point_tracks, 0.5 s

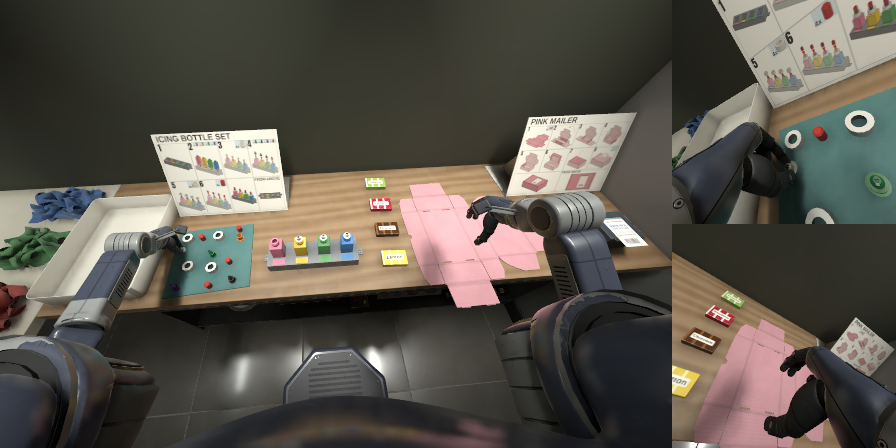R 372 9 596, 0 57 82, 18 -81 56, 68, tips 15 5 125, 24 88 125, 6 89 125, -10 41 66, -21 39 60. L -538 84 771, 0 58 82, 47 72 -51, 0, tips 15 -36 124, 16 -58 125, 7 -44 70, -10 -40 62, -21 -39 56. Base. Camera 710, 0 -57 -82
0: (502.4, 196.3, 0.497)
1: (477.7, 240.6, 0.571)
2: (472.1, 213.6, 0.620)
3: (0.015, 0.005, 0.125)
4: (0.024, 0.088, 0.125)
5: (0.006, 0.089, 0.125)
6: (-0.010, 0.041, 0.066)
7: (-0.021, 0.039, 0.060)
10: (155.8, 228.0, 0.673)
11: (178.9, 249.8, 0.766)
12: (178.2, 245.3, 0.776)
13: (0.015, -0.036, 0.124)
14: (0.016, -0.058, 0.125)
15: (0.007, -0.044, 0.070)
16: (-0.010, -0.040, 0.062)
17: (-0.021, -0.039, 0.056)
base: (0.000, 0.000, 0.000)

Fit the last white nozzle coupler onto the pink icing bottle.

0: (502.5, 196.3, 0.497)
1: (477.7, 240.6, 0.571)
2: (472.2, 213.6, 0.620)
3: (0.015, 0.006, 0.124)
4: (0.024, 0.089, 0.125)
10: (159.0, 218.0, 0.626)
11: (183.0, 242.5, 0.719)
12: (182.4, 237.7, 0.730)
13: (0.016, -0.048, 0.120)
14: (0.018, -0.048, 0.122)
15: (0.007, -0.044, 0.065)
16: (-0.010, -0.041, 0.058)
17: (-0.021, -0.041, 0.052)
